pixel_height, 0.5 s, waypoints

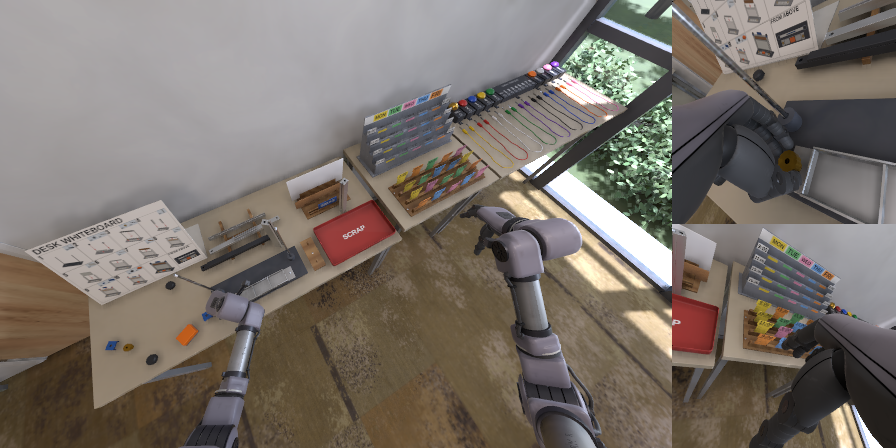R 400 599 277, 0 100 0, 0 0 100, 96, tips 15 -12 123, 26 105 124, 5 106 125, -16 106 122, -40 102 103. L -407 903 125, 0 100 0, 96 0 -27, 26, tips 15 -27 124, 22 -68 125, 5 -68 125, -12 -41 56, -27 -38 53. Base. Head 0 63. Camera 950, 0 89 45, 100 0 0

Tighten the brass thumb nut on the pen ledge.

R471231352500500500500t500500500 L229300047500376500496t500499500i500503500m500503500r500501510l500501507 B500500500
